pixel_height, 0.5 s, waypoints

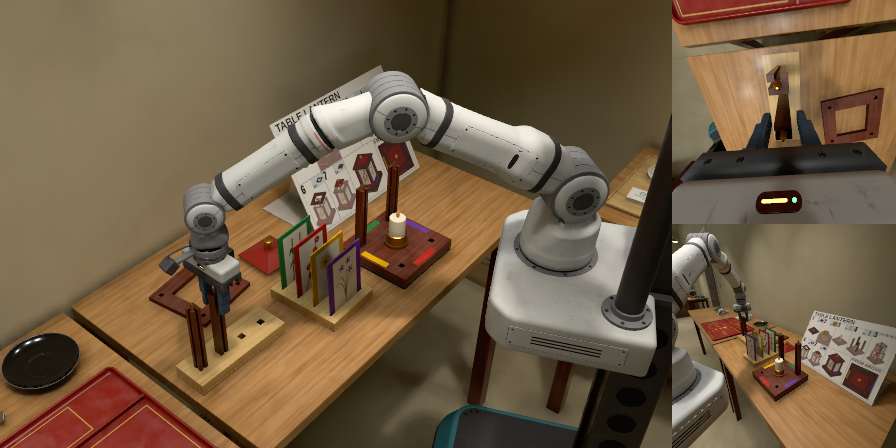R -225 1030 1089, 0 100 0, -76 0 65, 36. Base. Camera 1193, 0 61 79, 100 0 0

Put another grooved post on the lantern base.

R215302163500500500474 B500500500
